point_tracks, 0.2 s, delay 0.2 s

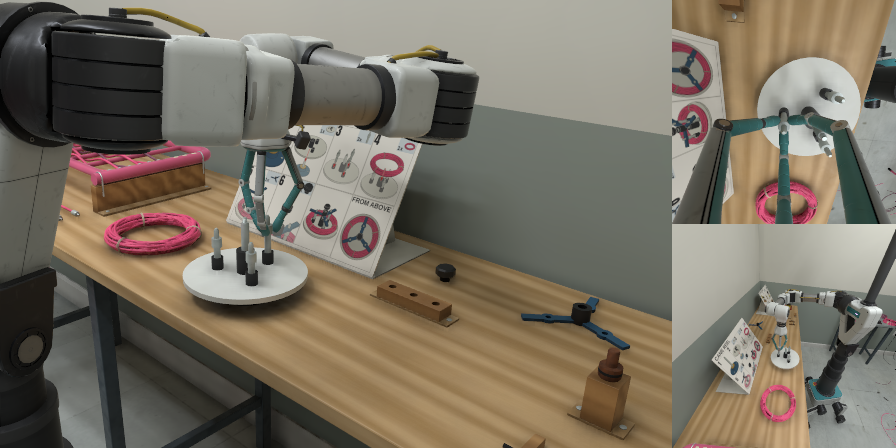R -121 6 1160, -2 94 35, -93 11 -36, 13, tips 0 -13 199, 11 6 199, -11 6 199. Camera 522, 2 -94 -35
0: (265.6, 160.3, 1.118)
1: (275.4, 225.2, 1.166)
2: (257.5, 227.2, 1.154)
3: (0.000, -0.013, 0.199)
4: (0.011, 0.006, 0.199)
5: (-0.011, 0.006, 0.199)

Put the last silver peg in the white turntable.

0: (265.8, 169.7, 1.124)
1: (272.3, 234.2, 1.170)
2: (261.3, 235.6, 1.162)
3: (0.000, -0.003, 0.195)
4: (-0.004, -0.002, 0.193)
5: (0.003, -0.002, 0.193)
